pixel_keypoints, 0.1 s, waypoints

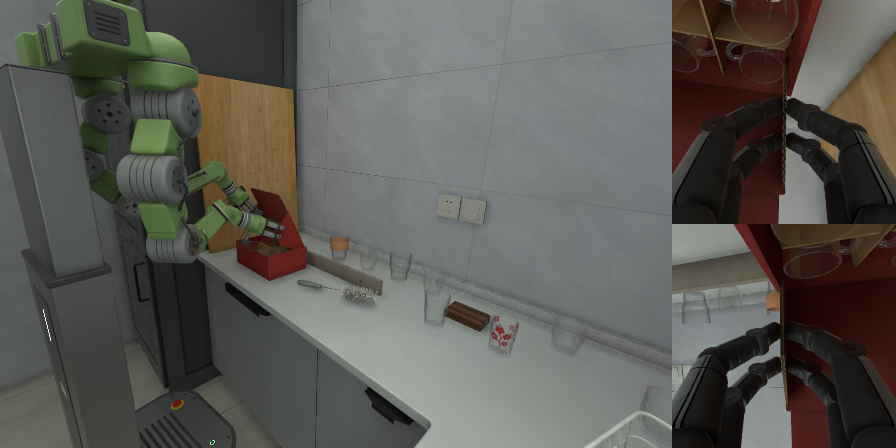R -224 28 1210, 68 26 68, -62 -29 73, 0, tips 18 -8 146, 18 7 146, -18 8 146, -18 -7 146. L -375 -40 1354, 38 65 65, -79 -14 60, 0, tips 18 7 147, 18 -7 146, -18 -7 146, -18 8 146. Base. Camera 554, 4 -96 -27

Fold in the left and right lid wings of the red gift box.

R413519493442521496439519495t500506497i500492497m500493497r500510495 L392473491410494497413495496t500492496i500508497m500508497r500490496 B500499500
